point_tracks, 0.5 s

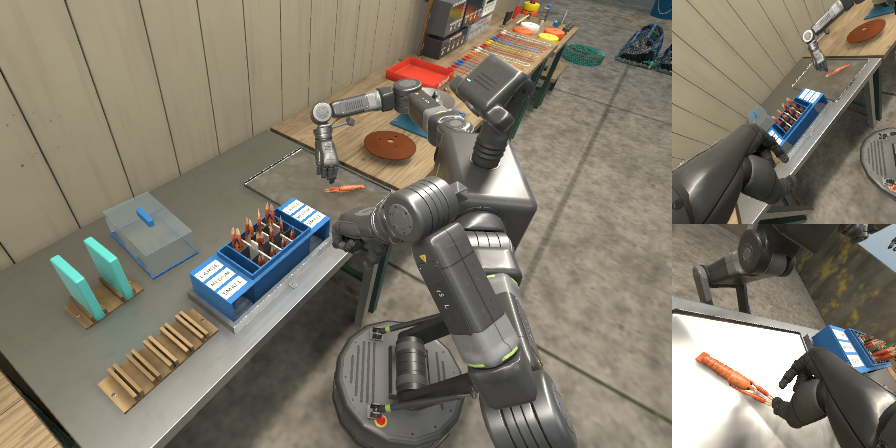R -22 -159 1396, -7 73 68, 27 67 -69, 5, tips 16 32 124, 16 61 124, 6 43 73, -10 40 65, -21 39 59. L 46 56 703, -7 73 68, 57 59 -57, 9, tips 15 -30 124, 16 -65 126, 6 -43 74, -10 -40 66, -21 -40 59. Base. Camera 1753, 7 -73 -68
0: (331.1, 148.4, 1.315)
1: (327.9, 175.6, 1.405)
2: (329.7, 179.8, 1.388)
3: (0.016, 0.032, 0.124)
4: (0.016, 0.061, 0.124)
5: (0.006, 0.043, 0.073)
6: (-0.010, 0.040, 0.065)
7: (-0.021, 0.039, 0.059)
10: (369.9, 203.2, 0.622)
11: (366.0, 260.2, 0.695)
12: (355.9, 249.6, 0.712)
13: (0.015, -0.030, 0.124)
14: (0.016, -0.065, 0.126)
15: (0.006, -0.043, 0.074)
16: (-0.010, -0.040, 0.066)
17: (-0.021, -0.040, 0.059)
base: (0.000, 0.000, 0.000)

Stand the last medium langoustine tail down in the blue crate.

0: (314.2, 154.1, 1.310)
1: (324.5, 176.8, 1.408)
2: (326.8, 182.1, 1.387)
3: (0.015, 0.028, 0.124)
4: (0.015, 0.066, 0.125)
5: (0.006, 0.043, 0.074)
6: (-0.010, 0.040, 0.066)
7: (-0.021, 0.039, 0.060)
10: (369.5, 203.4, 0.622)
11: (365.7, 260.4, 0.695)
12: (355.6, 249.8, 0.712)
16: (-0.010, -0.041, 0.066)
17: (-0.021, -0.039, 0.058)
